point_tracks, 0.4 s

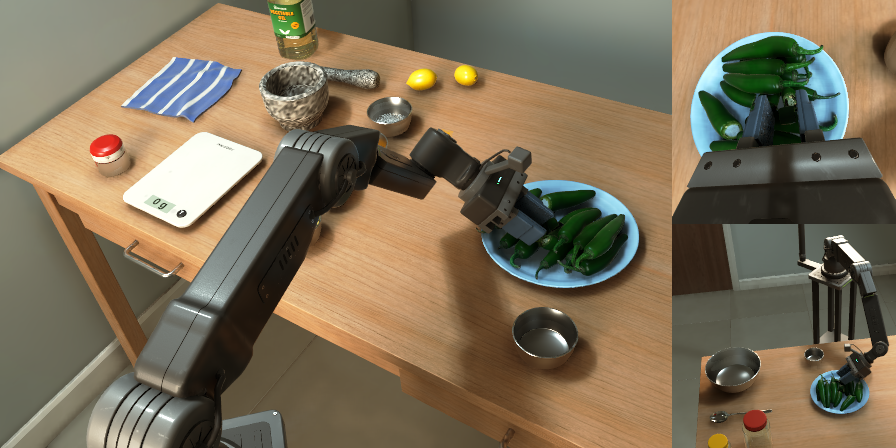R 294 1 1111, 81 59 5, -44 67 -60, 29. Camera 857, -14 -71 -69
0: (469.5, 175.5, 1.104)
1: (539.3, 212.8, 1.125)
2: (529.9, 234.7, 1.096)

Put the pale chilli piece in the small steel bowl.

0: (469.6, 175.4, 1.104)
1: (538.9, 213.7, 1.124)
2: (530.4, 233.6, 1.097)
